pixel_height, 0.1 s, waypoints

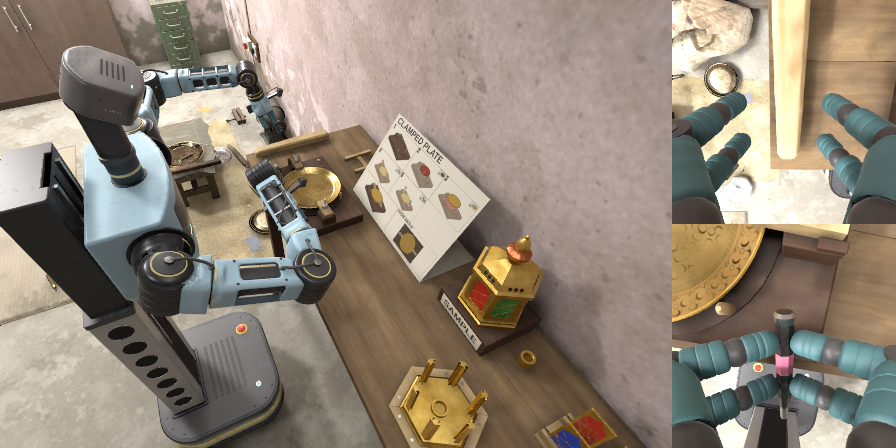R -123 828 768, 28 94 19, 58 -1 -82, 6, tips 19 -10 108, 19 12 108, -19 11 109, -19 -11 109. L -241 792 1202, 22 97 10, 42 0 -91, 55, tips 18 36 131, 19 -36 131, -19 -36 131, -19 36 131. Base. Camera 896, 0 74 67, 100 0 0

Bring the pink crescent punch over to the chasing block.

R301219058500500500494t500505497i500492495m500494495r500506496 L273131084500501500501t500499500i500499500m500500500r500500500 B499501500
